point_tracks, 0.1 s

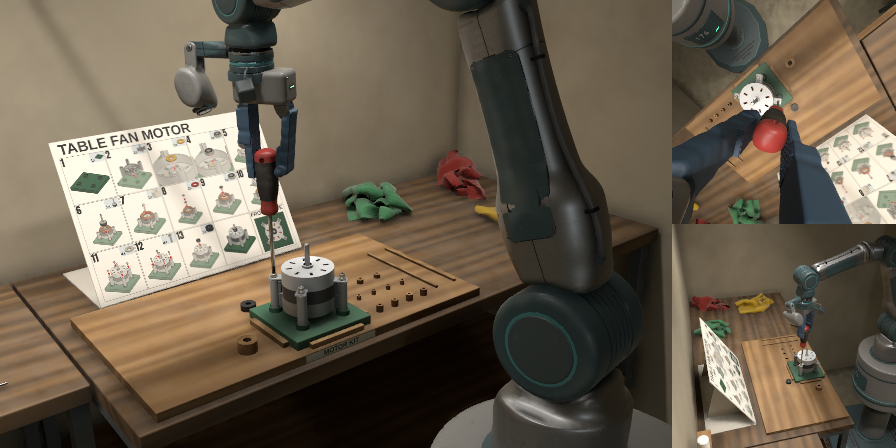R -116 -83 1127, 2 93 36, -95 -10 31, 31. Base. Camera 579, -2 -94 -35
0: (252.3, 87.2, 1.084)
1: (273.1, 168.5, 1.120)
2: (241.9, 166.0, 1.135)
base: (0.000, 0.000, 0.000)

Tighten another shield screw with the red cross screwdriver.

0: (252.9, 88.8, 1.084)
1: (270.7, 169.8, 1.122)
2: (244.7, 167.5, 1.135)
